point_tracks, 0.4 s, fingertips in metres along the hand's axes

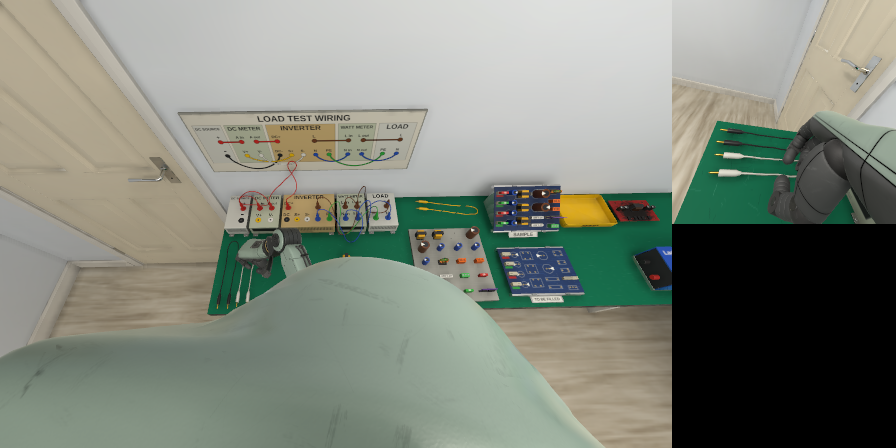R -292 164 948, -13 66 74, -91 -37 17, 9, tips 22 36 128, 24 76 131, 8 52 90, -14 48 80. Base. Head 15 61. Camera 1002, 0 -48 -88
0: (249.9, 249.2, 0.859)
1: (257.2, 270.3, 0.946)
2: (250.3, 267.0, 0.951)
3 thumb: (0.022, 0.036, 0.128)
4 index: (0.024, 0.076, 0.131)
5 middle: (0.008, 0.052, 0.090)
6 ring: (-0.014, 0.048, 0.080)
base: (0.000, 0.000, 0.000)
head: (0.263, 1.072)

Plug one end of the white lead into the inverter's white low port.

0: (250.2, 253.3, 0.881)
1: (253.7, 277.0, 0.956)
2: (246.6, 273.9, 0.959)
3 thumb: (0.023, 0.036, 0.128)
4 index: (0.024, 0.076, 0.130)
5 middle: (0.008, 0.052, 0.089)
head: (0.265, 1.072)
